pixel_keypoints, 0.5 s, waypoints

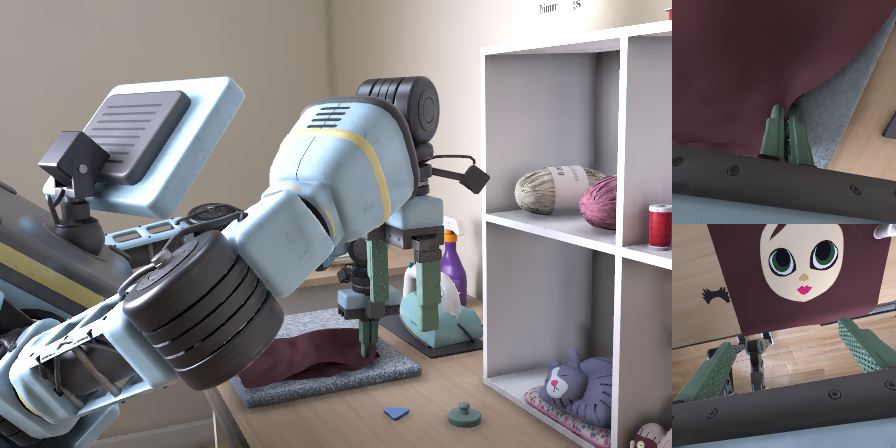R 72 87 787, 4 98 17, 35 15 -92, 110. L 63 245 1406, 0 98 18, 95 -6 31, 3. Camera 523, -4 -98 -17

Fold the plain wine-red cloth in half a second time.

R562455500 L508577486530658493522663495
